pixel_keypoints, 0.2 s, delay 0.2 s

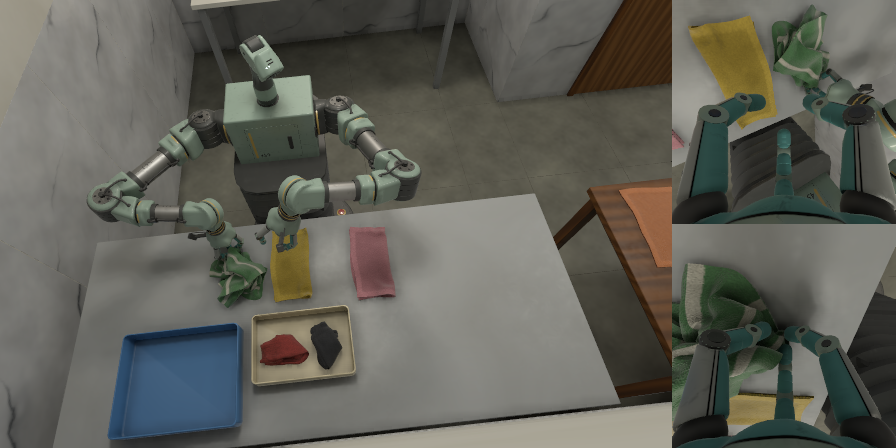R -366 85 1354, 5 48 88, 39 -82 42, 20, tips 0 -25 145, 9 4 148, -15 11 147. L -179 41 1138, -37 48 80, -84 21 -51, 49, tips 0 33 147, 28 -16 147, -28 -16 147. Base. Camera 2029, -5 -48 -88

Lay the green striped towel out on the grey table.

R383514501392542503396532500t500505499i486493494m508494496 L449490500425525498450516502t500500500i500500500m500500500 B500500500
